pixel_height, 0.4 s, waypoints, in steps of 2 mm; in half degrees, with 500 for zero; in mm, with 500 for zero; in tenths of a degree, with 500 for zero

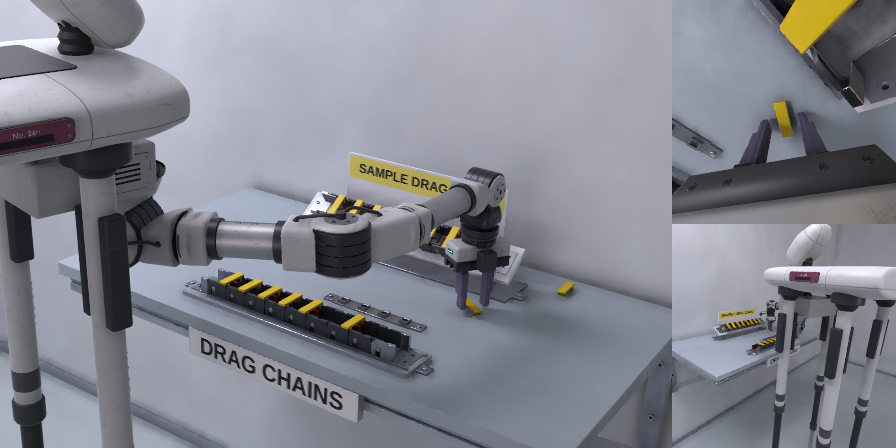R 285 801 1660, 0 100 0, 93 0 36, 38. Base. Camera 1674, 1 37 93, 100 -4 0

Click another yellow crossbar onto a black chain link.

R472302434500500500469 B500500500
